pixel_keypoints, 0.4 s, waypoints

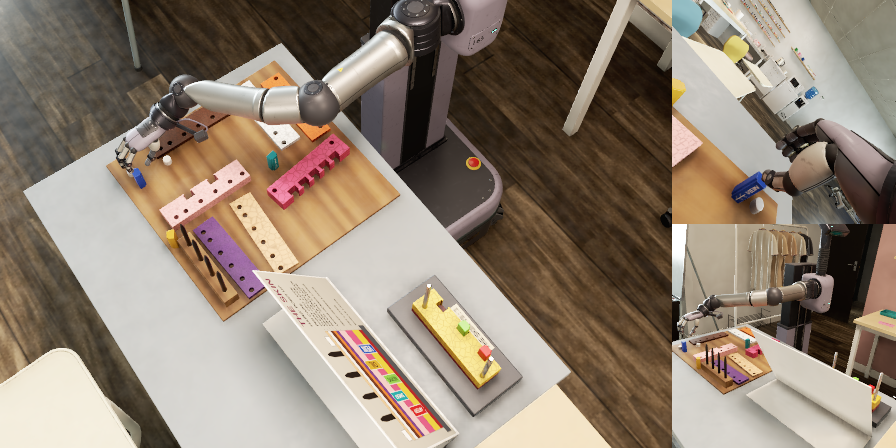R -430 -130 1711, -28 61 74, -76 32 -56, 30, tips 12 18 104, 18 61 105, 3 61 105, -11 61 103. Base. Camera 1576, -2 -45 -90

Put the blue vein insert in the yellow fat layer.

R303352512306406510287413512t500500500i500500500m500500500r500500500 B500500500
